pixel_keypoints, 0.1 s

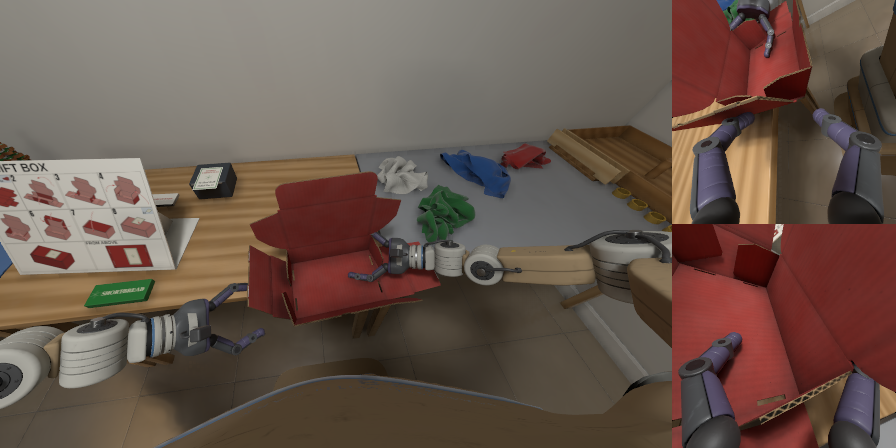R 52 82 621, -92 0 39, 10 -97 24, 99, tips 0 -58 146, 0 58 147. L -170 189 481, 71 4 70, 14 97 -21, 69, tips 0 43 146, 0 -43 146. Base. Head -7 51. Camera 1372, 0 -63 -77

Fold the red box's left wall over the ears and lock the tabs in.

R561550505516584509519512508t500485497i500499501 L363673480431669481423610487t500499500i500501500 B500500500
